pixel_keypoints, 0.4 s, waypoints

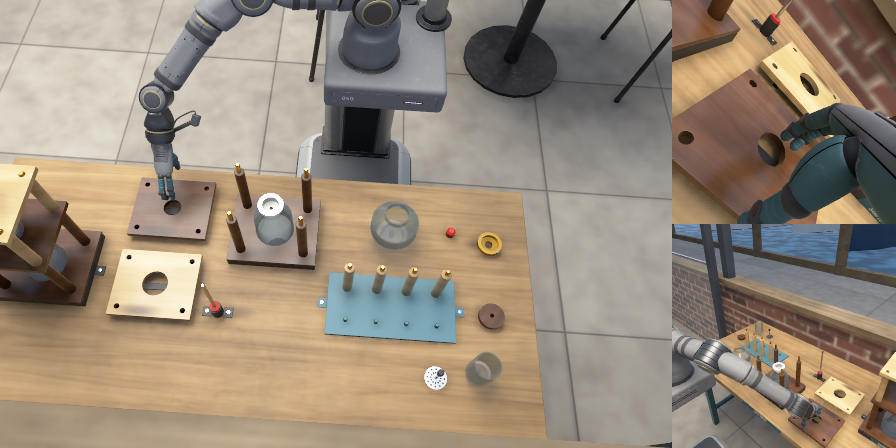R -398 -105 1310, -3 45 89, -6 89 -45, 74, tips 13 -4 105, 18 83 105, 3 83 106. Base. Camera 1206, 3 -44 -90

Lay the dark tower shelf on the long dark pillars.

R329411530345426527337474528t500500500i500500500m500500500 B500500500
